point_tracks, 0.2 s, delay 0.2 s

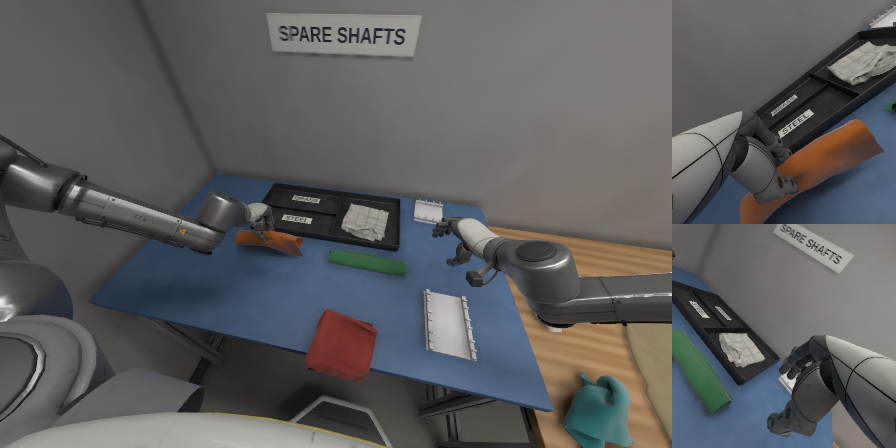R 282 60 584, -5 41 91, -16 -90 40, 60, tips 12 13 134, 25 89 135, 7 89 136, -11 90 132. L -224 28 738, 1 66 75, -22 73 -65, 14, tips 14 -26 135, 26 -55 136, 6 -58 139, -12 -57 130. Base. Head 12 46. Camera 635, 0 -69 -72
0: (471.2, 228.1, 0.475)
1: (448.8, 261.0, 0.568)
2: (438.0, 232.0, 0.600)
3: (0.012, 0.013, 0.134)
4: (0.025, 0.089, 0.135)
5: (0.007, 0.089, 0.136)
6: (-0.011, 0.090, 0.132)
10: (257.0, 205.1, 0.649)
11: (264.7, 235.5, 0.727)
12: (269.0, 227.6, 0.749)
13: (0.014, -0.026, 0.135)
14: (0.026, -0.055, 0.136)
15: (0.006, -0.058, 0.139)
16: (-0.012, -0.057, 0.130)
base: (0.000, 0.000, 0.000)
head: (0.209, 0.802)

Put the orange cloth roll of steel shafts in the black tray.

0: (471.4, 228.1, 0.475)
1: (449.0, 261.1, 0.568)
2: (438.1, 231.9, 0.600)
3: (0.013, 0.013, 0.134)
4: (0.025, 0.088, 0.136)
10: (262.9, 194.3, 0.655)
11: (270.7, 223.9, 0.738)
12: (273.1, 219.6, 0.751)
13: (0.021, -0.076, 0.114)
14: (0.018, -0.029, 0.123)
15: (0.006, -0.039, 0.128)
16: (-0.011, -0.054, 0.129)
